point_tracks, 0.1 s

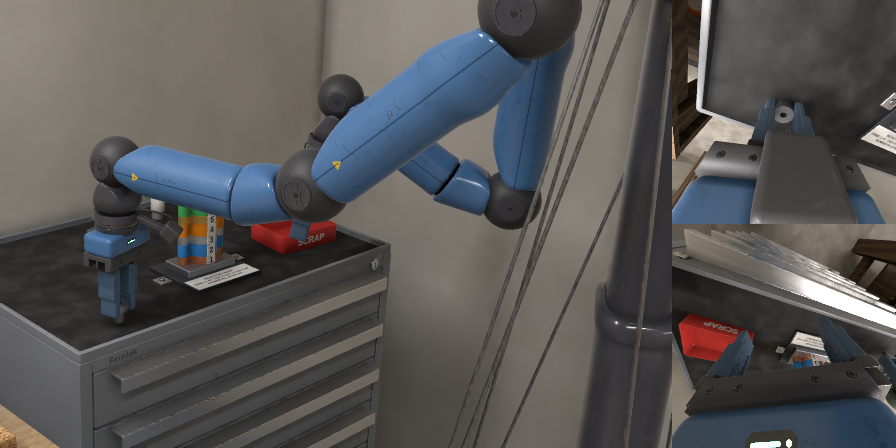R -49 -3 1755, -25 90 36, -21 32 -92, 94. L -328 120 1569, -6 94 35, 46 -28 84, 26. Base. Camera 705, 6 -94 -35
0: (323.7, 155.9, 1.712)
1: (314.0, 211.2, 1.808)
2: (297.7, 232.5, 1.703)
10: (116.3, 228.5, 1.528)
11: (126.9, 297.7, 1.589)
12: (107.4, 308.4, 1.550)
base: (0.000, 0.000, 0.000)

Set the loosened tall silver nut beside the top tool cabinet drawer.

0: (323.8, 155.9, 1.712)
1: (314.0, 211.2, 1.808)
2: (297.8, 232.5, 1.703)
10: (116.4, 230.0, 1.528)
11: (124.6, 300.2, 1.585)
12: (109.7, 308.5, 1.555)
